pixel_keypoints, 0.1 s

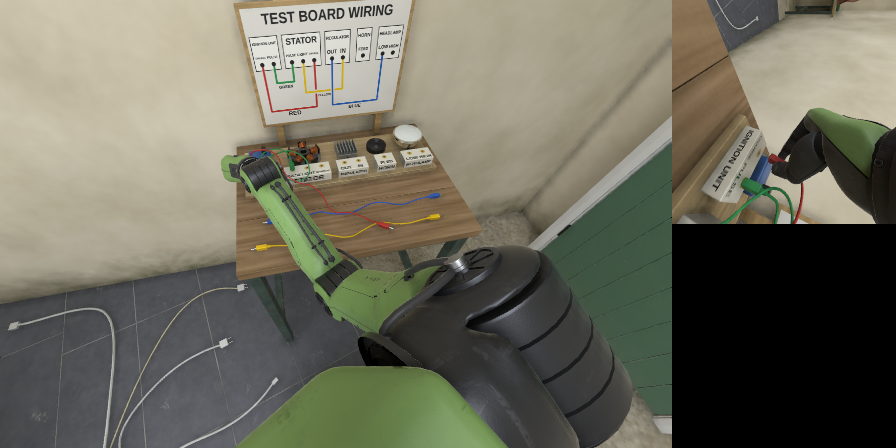R -243 -162 764, 8 -40 91, -99 2 10, 2, tips 18 34 125, 16 57 126, 7 45 63, -11 43 55. Base. Camera 613, 0 -59 -81

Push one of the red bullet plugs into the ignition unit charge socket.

R395428500416412501411413500t500510497i502490496m500500500r500500500 B500500500
